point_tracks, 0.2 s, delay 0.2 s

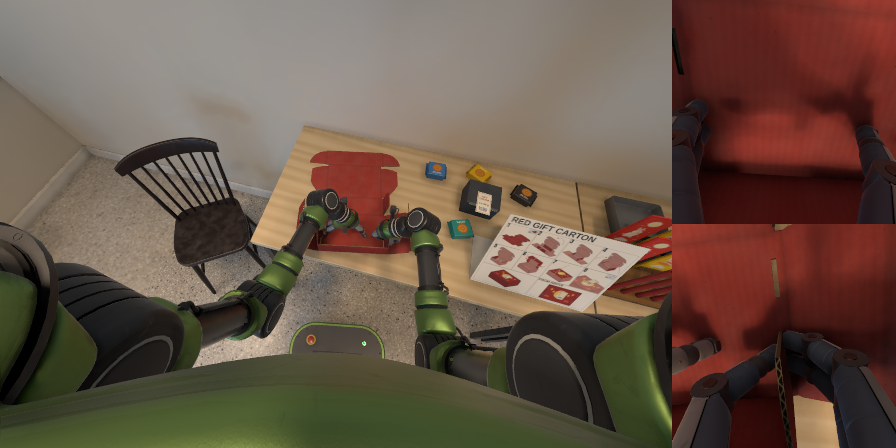R 178 51 953, 2 26 97, 100 7 -4, 0, tips 0 -8 143, 12 6 147, -12 7 145. L 31 36 970, 0 44 90, 100 6 -3, 126, tips 0 75 145, 12 -74 147, -12 -74 146. Base. Camera 1700, 0 -45 -89
0: (389.9, 229.2, 0.837)
1: (381.0, 236.7, 0.954)
2: (386.6, 237.1, 0.953)
3: (0.000, -0.008, 0.143)
4: (0.012, 0.006, 0.147)
5: (-0.012, 0.007, 0.145)
10: (344.5, 218.1, 0.862)
11: (363.1, 234.0, 0.968)
12: (323.8, 231.6, 0.972)
13: (0.000, 0.075, 0.145)
14: (0.012, -0.074, 0.147)
15: (-0.012, -0.074, 0.146)
base: (0.000, 0.000, 0.000)

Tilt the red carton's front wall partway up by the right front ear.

0: (389.9, 229.1, 0.838)
1: (381.1, 236.6, 0.954)
2: (386.6, 237.0, 0.954)
3: (0.000, -0.007, 0.144)
10: (344.0, 219.7, 0.869)
11: (361.5, 235.7, 0.974)
12: (324.7, 233.2, 0.979)
13: (0.000, 0.072, 0.147)
14: (0.012, -0.069, 0.148)
15: (-0.012, -0.065, 0.150)
